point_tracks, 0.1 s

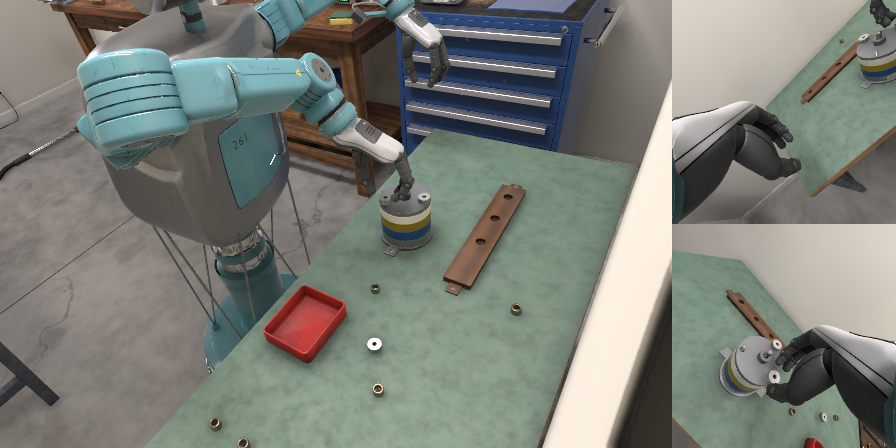R 83 -59 794, 14 74 65, 90 18 -40, 30, tips 15 24 124, 23 69 125, 6 70 125. L 188 -313 989, 14 75 65, -79 -31 53, 27, tips 15 -26 125, 23 -68 126, 6 -68 126. Base. Camera 606, -14 -75 -65
0: (377.6, 127.4, 0.716)
1: (369.7, 186.5, 0.804)
2: (397.0, 190.8, 0.784)
3: (0.015, 0.024, 0.124)
4: (0.023, 0.069, 0.125)
5: (0.006, 0.070, 0.125)
10: (421.4, 19.5, 0.911)
11: (413.0, 75.6, 1.002)
12: (432.4, 78.8, 0.977)
13: (0.015, -0.026, 0.125)
14: (0.023, -0.068, 0.126)
15: (0.006, -0.068, 0.126)
base: (0.000, 0.000, 0.000)

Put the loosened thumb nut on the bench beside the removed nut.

0: (377.4, 124.6, 0.712)
1: (370.1, 183.8, 0.801)
2: (396.2, 188.9, 0.780)
3: (0.015, 0.026, 0.124)
5: (0.006, 0.069, 0.125)
10: (421.4, 19.4, 0.911)
11: (412.9, 75.5, 1.002)
12: (432.4, 78.7, 0.977)
13: (0.015, -0.025, 0.125)
15: (0.006, -0.067, 0.126)
